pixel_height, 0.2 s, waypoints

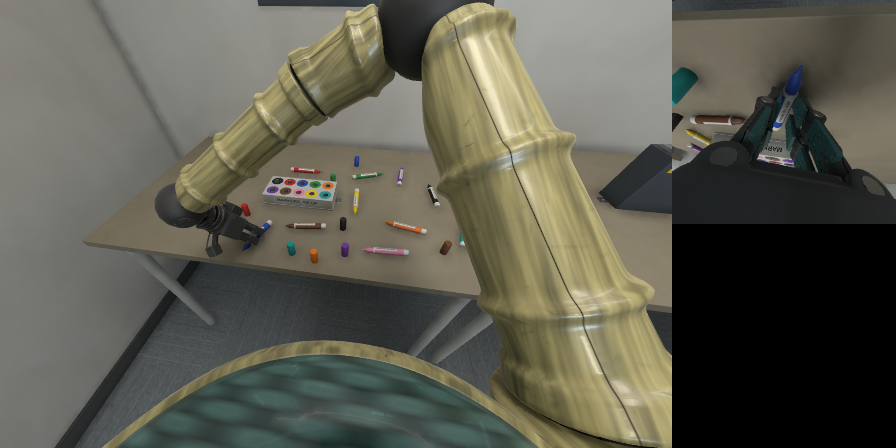R -242 488 428, 23 87 44, -89 1 46, 17. Base. Camera 519, 0 72 69, 100 0 0

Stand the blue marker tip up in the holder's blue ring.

R251232035500500500483 B500500500
